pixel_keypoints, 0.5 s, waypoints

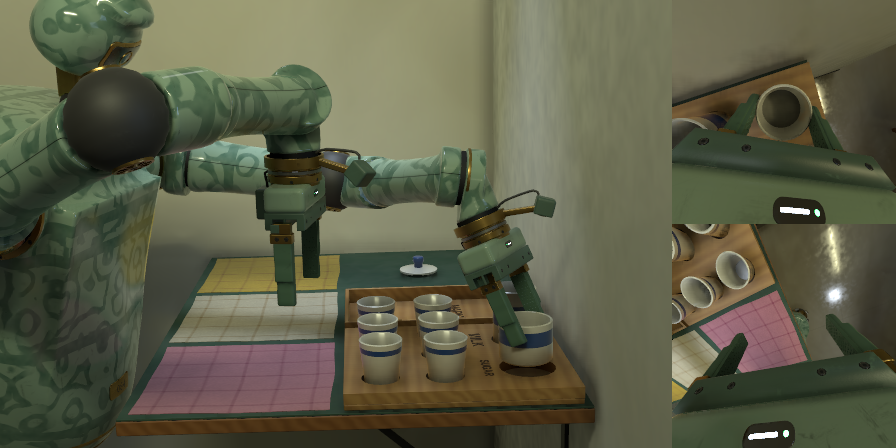R -43 68 1132, 4 98 21, -20 21 -96, 110. L 243 131 1214, 41 91 -3, -53 20 -83, 67. Base. Camera 467, -4 -98 -21

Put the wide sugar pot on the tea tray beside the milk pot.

R458435500 L651531502678674503700645500 B500500500
